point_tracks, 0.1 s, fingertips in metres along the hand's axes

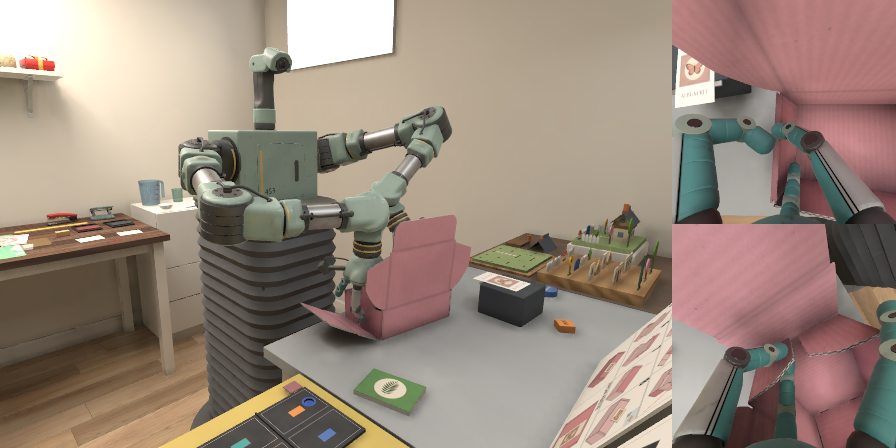R 59 204 882, -4 95 30, 48 -25 84, 63, tips 0 -4 143, 89 52 134, -6 9 145. L 238 136 983, 49 86 -18, -49 10 -86, 54, tips 0 -8 143, 17 -9 108, -75 -24 148. Base. Camera 1236, 1 -97 -22
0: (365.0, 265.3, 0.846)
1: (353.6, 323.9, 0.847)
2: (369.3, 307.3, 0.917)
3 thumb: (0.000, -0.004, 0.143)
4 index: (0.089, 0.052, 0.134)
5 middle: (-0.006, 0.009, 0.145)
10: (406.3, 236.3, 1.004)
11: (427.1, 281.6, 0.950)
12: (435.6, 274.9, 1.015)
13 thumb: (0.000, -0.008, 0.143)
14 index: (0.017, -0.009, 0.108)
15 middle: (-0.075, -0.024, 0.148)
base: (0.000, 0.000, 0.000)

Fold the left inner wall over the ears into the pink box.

0: (365.0, 267.0, 0.845)
1: (354.8, 324.0, 0.852)
2: (367.9, 310.3, 0.910)
3 thumb: (0.000, 0.000, 0.141)
4 index: (0.089, 0.053, 0.134)
5 middle: (0.001, -0.001, 0.140)
10: (406.3, 237.6, 1.007)
11: (427.8, 282.6, 0.954)
12: (436.1, 275.7, 1.017)
13 thumb: (0.001, 0.001, 0.148)
15 middle: (-0.073, -0.044, 0.146)
